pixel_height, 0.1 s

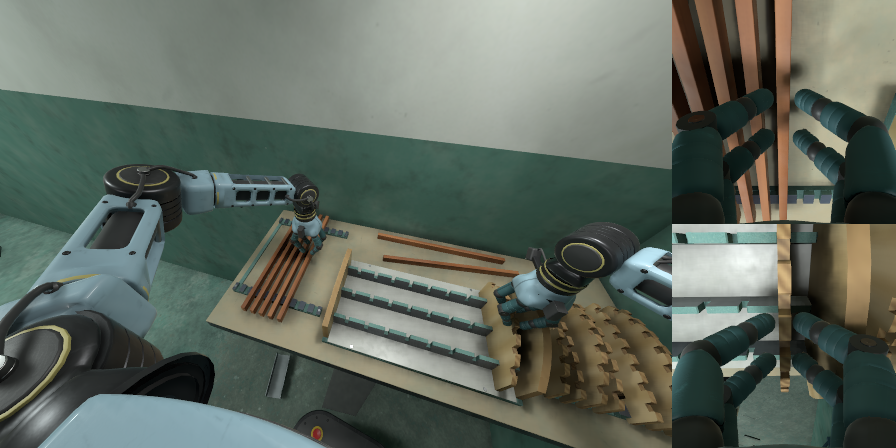R 383 478 205, 2 100 -1, 96 -2 -28, 13, tips 19 -14 130, 19 15 131, -19 15 131, -19 -14 131. L -85 561 464, 1 100 0, 96 -1 -29, 15, tips 19 15 131, 19 -16 131, -19 -16 131, -19 16 131. Base. Camera 620, 0 70 71, 100 0 0

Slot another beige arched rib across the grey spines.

R516311152500500500501t500499500i500501500m500501500r500500500 L309245059500500500499i500500500m500500500r500500500 B500500500
